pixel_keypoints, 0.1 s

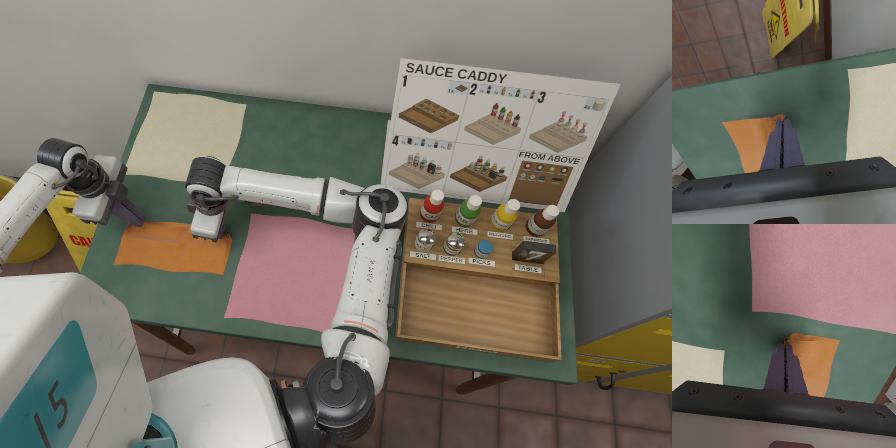R -258 16 1081, -15 36 92, -16 91 -38, 2. L -439 -10 1090, 13 40 91, 16 -91 38, 2. Base. Camera 1838, 1 -40 -92

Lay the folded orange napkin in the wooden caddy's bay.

R376479490382503492379520489 L269456490301485492297503490 B500500500
